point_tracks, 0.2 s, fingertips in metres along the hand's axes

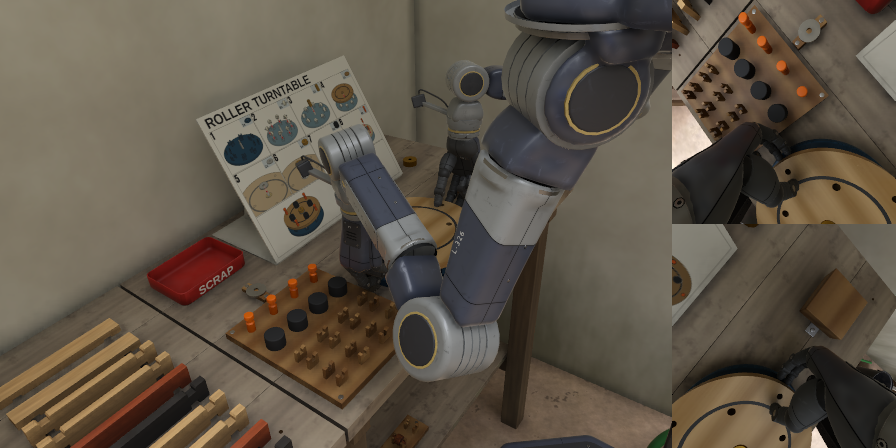R 210 -38 1088, -37 93 -8, 54 28 79, 34, tips 15 22 124, 24 71 125, 6 71 125, -10 41 64, -22 40 58. L 75 59 957, 54 29 79, 37 -93 9, 34, tips 15 -22 125, 24 -71 125, 6 -71 125, -10 -41 64, -22 -39 58. Base. Camera 1413, -9 -84 -53
0: (464.2, 147.1, 1.097)
1: (437.3, 199.1, 1.066)
2: (448.1, 207.8, 1.109)
3 thumb: (0.015, 0.022, 0.124)
4 index: (0.024, 0.071, 0.125)
5 middle: (0.006, 0.071, 0.125)
6 ring: (-0.010, 0.041, 0.064)
7 little: (-0.022, 0.040, 0.058)
10: (341.5, 239.0, 0.862)
11: (384.6, 242.8, 0.959)
12: (373.2, 272.2, 0.955)
13 thumb: (0.015, -0.022, 0.125)
14 index: (0.024, -0.071, 0.125)
15 middle: (0.006, -0.071, 0.125)
16 ring: (-0.010, -0.041, 0.064)
17 little: (-0.022, -0.039, 0.058)
base: (0.000, 0.000, 0.000)

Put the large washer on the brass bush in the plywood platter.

0: (466.7, 141.9, 1.100)
1: (440.0, 193.6, 1.069)
2: (450.8, 202.5, 1.112)
4 index: (0.023, 0.071, 0.125)
5 middle: (0.006, 0.072, 0.125)
6 ring: (-0.010, 0.041, 0.065)
10: (336.6, 237.8, 0.852)
11: (380.7, 241.8, 0.949)
12: (369.2, 271.5, 0.945)
13 thumb: (0.015, -0.022, 0.124)
16 ring: (-0.010, -0.041, 0.065)
17 little: (-0.021, -0.039, 0.059)
